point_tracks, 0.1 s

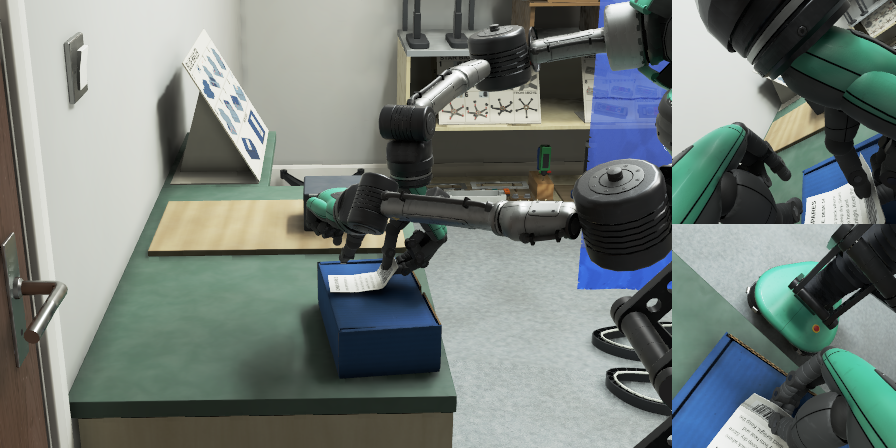R 85 61 1511, -52 82 24, 85 45 28, 0, tips 16 39 123, 24 50 125, 8 48 123, -11 43 55, -22 42 50. L 7 33 1499, -12 69 71, 28 71 -64, 10, tips 15 -29 124, 15 -64 126, 6 -44 74, -10 -40 66, -22 -39 60. Base. Camera 682, -1 -94 -35
0: (436.4, 197.3, 1.483)
1: (386.8, 261.4, 1.509)
2: (398.1, 267.4, 1.514)
3: (0.016, 0.039, 0.123)
4: (0.024, 0.050, 0.125)
5: (0.008, 0.048, 0.123)
6: (-0.011, 0.043, 0.055)
7: (-0.022, 0.042, 0.050)
10: (351.0, 186.9, 1.413)
11: (342.9, 252.9, 1.489)
12: (337.1, 238.2, 1.508)
13: (0.015, -0.029, 0.124)
14: (0.015, -0.064, 0.126)
15: (0.006, -0.044, 0.074)
16: (-0.010, -0.040, 0.066)
17: (-0.022, -0.039, 0.060)
base: (0.000, 0.000, 0.000)

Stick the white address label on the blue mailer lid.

0: (437.1, 196.6, 1.487)
1: (388.1, 261.2, 1.510)
2: (399.2, 267.0, 1.517)
3: (0.016, 0.052, 0.119)
4: (0.022, 0.045, 0.123)
5: (0.006, 0.041, 0.119)
6: (-0.011, 0.044, 0.055)
7: (-0.022, 0.041, 0.051)
10: (350.9, 190.0, 1.415)
11: (342.7, 255.6, 1.491)
12: (337.0, 241.1, 1.510)
14: (0.015, -0.064, 0.125)
15: (0.007, -0.044, 0.075)
16: (-0.010, -0.040, 0.067)
17: (-0.021, -0.038, 0.059)
